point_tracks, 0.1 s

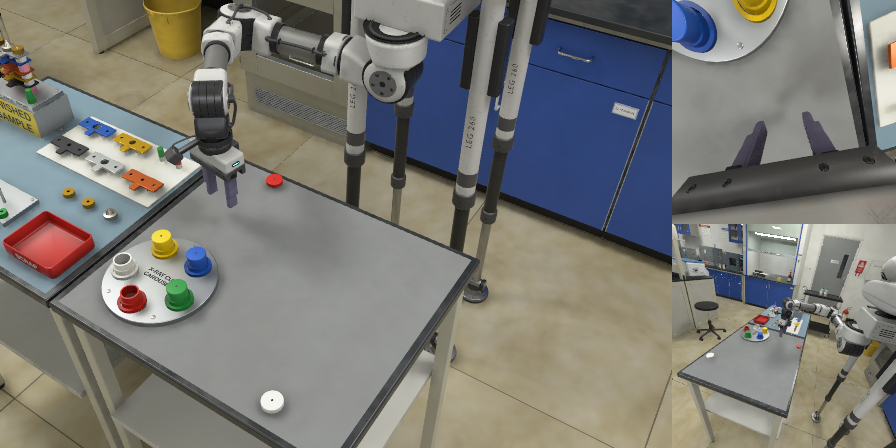R -229 -60 1391, -1 73 68, -74 -47 49, 50. Base. Camera 972, 0 -73 -69
0: (214.3, 144.8, 1.310)
1: (232.4, 201.0, 1.374)
2: (209.6, 185.4, 1.409)
base: (0.000, 0.000, 0.000)

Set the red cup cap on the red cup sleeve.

0: (235.2, 134.2, 1.340)
1: (252.3, 189.5, 1.404)
2: (229.5, 174.6, 1.439)
